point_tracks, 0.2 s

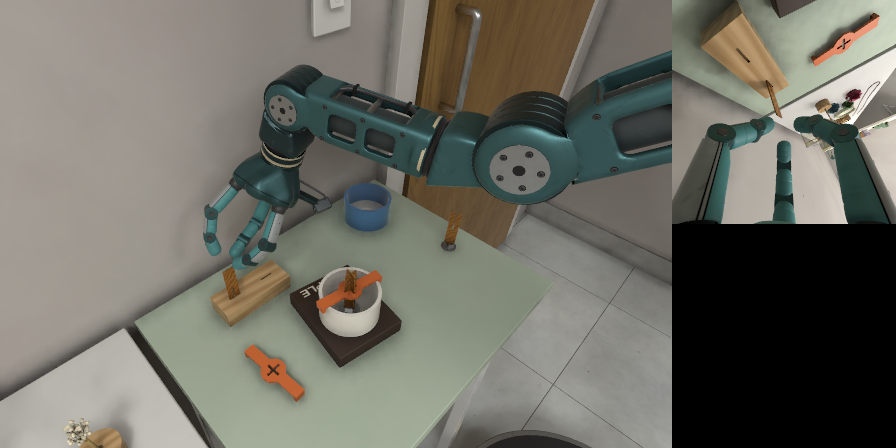R -152 40 618, -49 86 14, -12 10 -99, 28, tips 0 -22 153, 19 11 152, -19 11 153. Camera 558, 1 -75 -66
0: (269.6, 178.3, 0.601)
1: (236.3, 247.9, 0.642)
2: (224.5, 253.1, 0.595)
3: (0.000, -0.022, 0.153)
4: (0.019, 0.011, 0.152)
5: (-0.019, 0.011, 0.153)

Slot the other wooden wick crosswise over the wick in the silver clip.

0: (268.1, 187.9, 0.609)
1: (235.4, 256.0, 0.650)
2: (223.5, 261.9, 0.603)
3: (0.000, -0.022, 0.152)
